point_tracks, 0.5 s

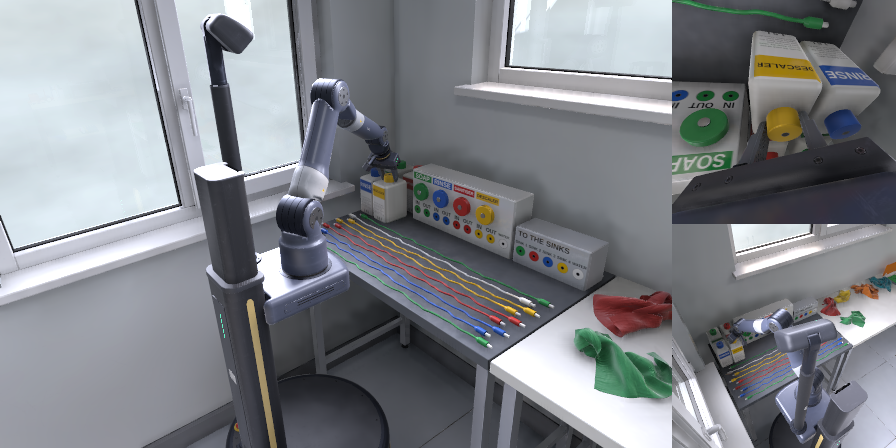R 210 -183 1871, 30 60 74, -85 -17 49, 43. Base. Camera 812, -6 -90 -42
0: (381.5, 154.6, 1.782)
1: (395.9, 177.3, 1.856)
2: (381.3, 175.2, 1.887)
base: (0.000, 0.000, 0.000)

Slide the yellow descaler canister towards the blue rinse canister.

0: (381.4, 155.1, 1.783)
1: (398.5, 178.2, 1.850)
2: (378.5, 175.4, 1.892)
